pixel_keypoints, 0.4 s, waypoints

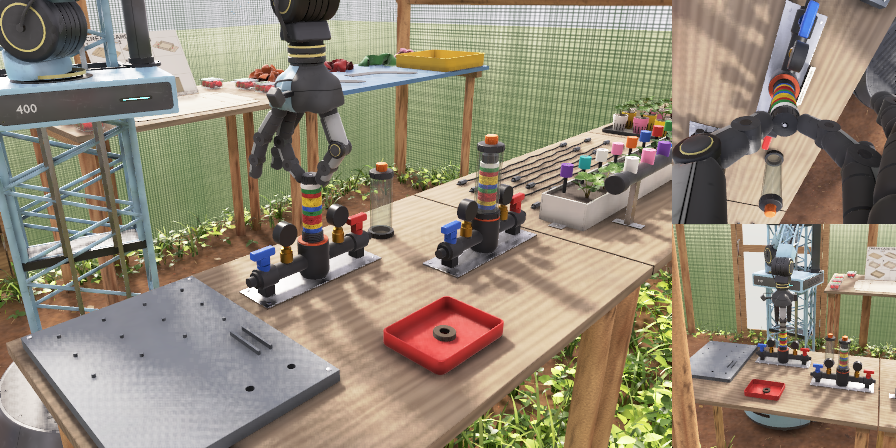R -42 -89 974, 2 93 38, -85 -19 50, 22, tips 0 -23 175, 30 94 176, 0 22 178, -30 95 176. Camera 459, -2 -93 -37

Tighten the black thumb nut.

R472312500485422498463416502t500499500i500500500m500501500r500500500
